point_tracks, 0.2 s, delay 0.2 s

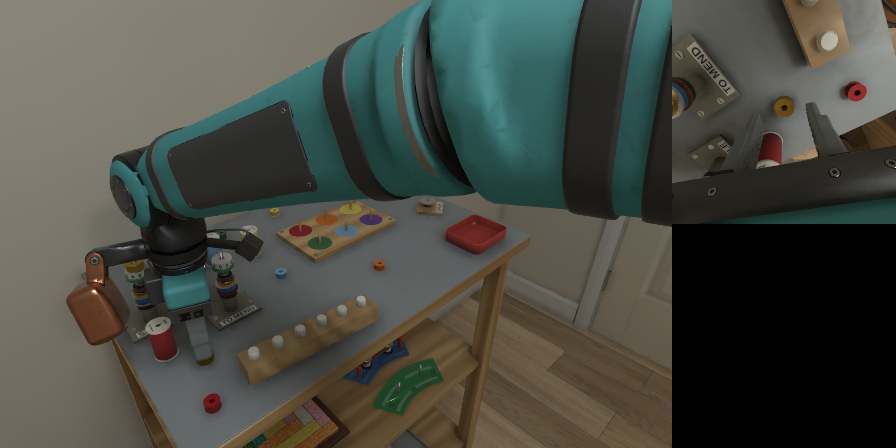R -182 150 580, 3 87 49, 36 45 -82, 46. Camera 456, -3 -87 -50
0: (180.6, 260.7, 0.521)
1: (196.8, 318.7, 0.607)
2: (201.8, 351.6, 0.553)

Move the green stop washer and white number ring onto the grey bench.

0: (172.4, 185.3, 0.493)
1: (203.0, 256.3, 0.581)
2: (181.4, 287.0, 0.524)
